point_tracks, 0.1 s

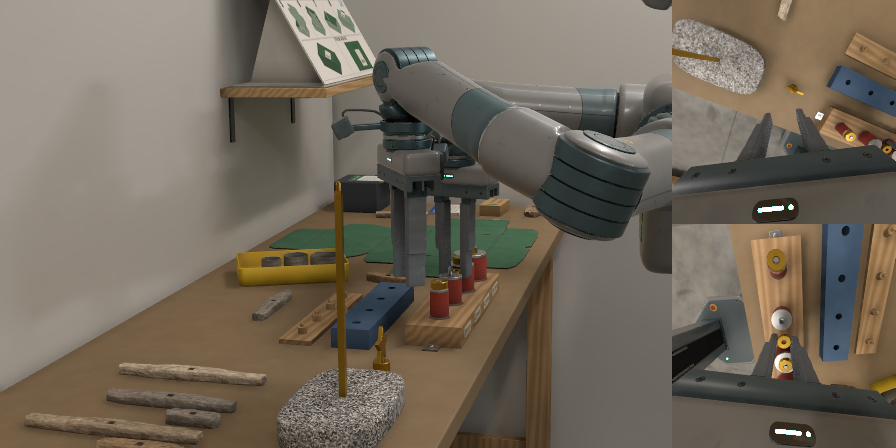R 189 70 1771, 3 98 19, -86 -8 50, 25. L 96 64 1479, 3 98 19, -24 -18 95, 45. Base. Camera 1290, -2 -98 -19
0: (454.2, 192.7, 1.748)
1: (467.6, 268.9, 1.760)
2: (441.6, 266.2, 1.782)
10: (406.8, 181.4, 1.456)
11: (400.7, 265.9, 1.510)
12: (415.6, 276.8, 1.447)
base: (0.000, 0.000, 0.000)

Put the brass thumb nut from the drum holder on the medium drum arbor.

0: (452.8, 168.3, 1.729)
1: (459.1, 244.7, 1.748)
2: (447.4, 243.6, 1.758)
10: (406.9, 181.3, 1.456)
11: (400.8, 265.9, 1.510)
12: (415.6, 276.7, 1.447)
